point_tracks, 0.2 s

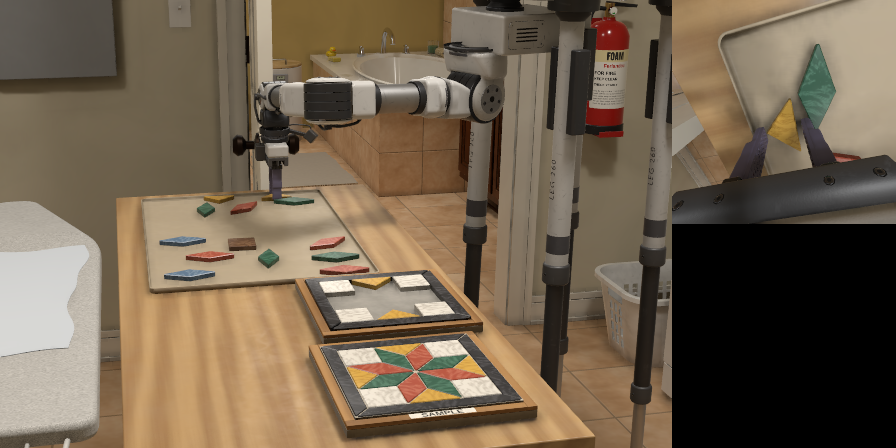R -141 -76 2400, -1 95 30, 19 30 -94, 43. Base. Camera 655, 0 -96 -29
0: (273.8, 139.7, 2.364)
1: (272.6, 186.6, 2.429)
2: (276.3, 193.9, 2.370)
base: (0.000, 0.000, 0.000)

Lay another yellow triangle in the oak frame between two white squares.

0: (274.0, 140.4, 2.363)
1: (272.9, 187.4, 2.428)
2: (276.6, 194.6, 2.369)
